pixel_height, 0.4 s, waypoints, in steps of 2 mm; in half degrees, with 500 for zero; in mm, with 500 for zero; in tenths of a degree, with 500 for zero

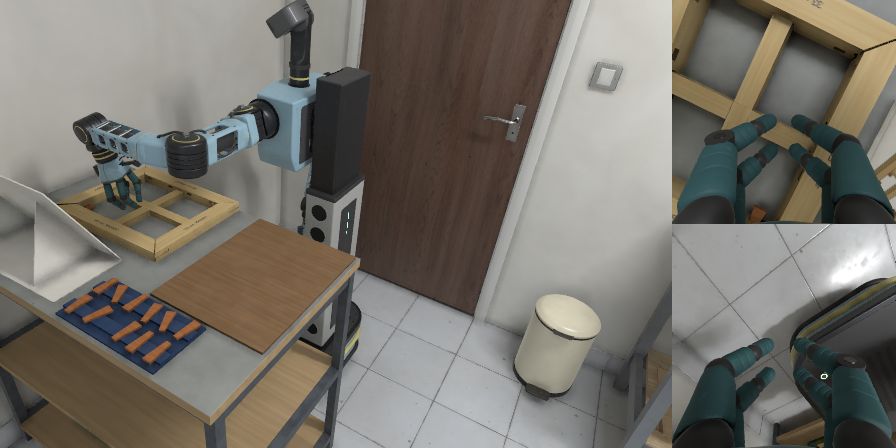R -26 1261 1791, 0 100 0, 45 0 -89, 20, tips 19 -18 131, 19 18 131, -19 18 131, -19 -18 131. L -521 712 1178, 30 96 0, -8 3 -100, 14, tips 18 15 131, 19 -15 131, -19 -14 131, -19 14 131. Base. Camera 1634, 4 53 85, 100 -8 0

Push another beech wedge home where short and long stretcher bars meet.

R307247187500500500501t500500500i500500500m500500500r500500500 L155213462500437498498t500500501i500501500m500501500r500500500 B500500500
